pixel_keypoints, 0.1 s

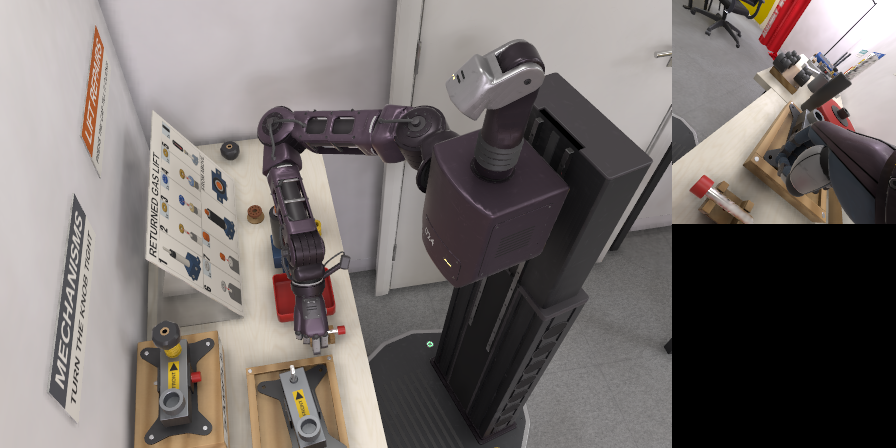R -36 229 1225, -3 60 80, 15 79 -59, 0, tips 15 46 94, 18 51 102, 4 54 100, -8 34 52, -17 33 47. Base. Camera 1190, -1 -62 -78

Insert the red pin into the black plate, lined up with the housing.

R483606529484643527486660523t498475510i502508503m501506505r500500503l500500503 B500500500
